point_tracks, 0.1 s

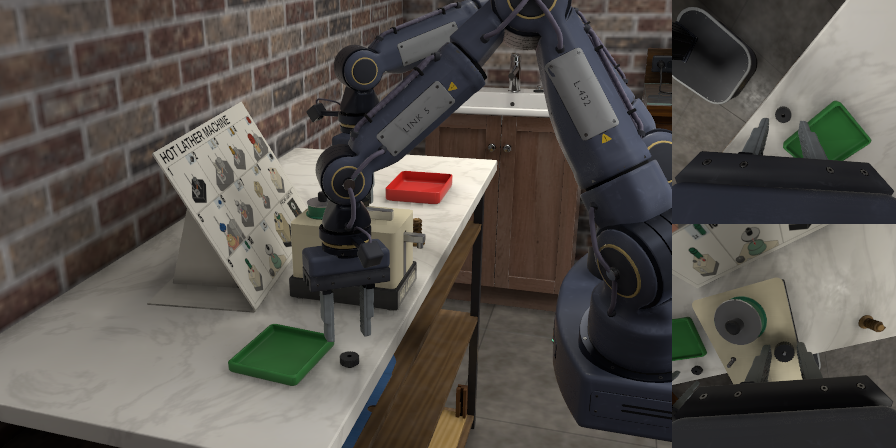R 43 -41 1292, 3 94 34, 49 -31 82, 35. L 16 146 1055, 3 94 34, -96 11 -25, 42. Base. Camera 555, -3 -94 -34
0: (358.5, 129.9, 1.251)
1: (352.4, 203.6, 1.269)
2: (367.3, 194.3, 1.314)
10: (344.6, 247.5, 1.015)
11: (325.2, 330.9, 1.047)
12: (367.5, 324.3, 1.062)
base: (0.000, 0.000, 0.000)

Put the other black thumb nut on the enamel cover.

0: (358.6, 130.3, 1.252)
1: (360.9, 204.3, 1.267)
2: (359.3, 194.2, 1.319)
10: (344.7, 247.6, 1.015)
11: (325.3, 330.9, 1.048)
12: (367.6, 324.4, 1.063)
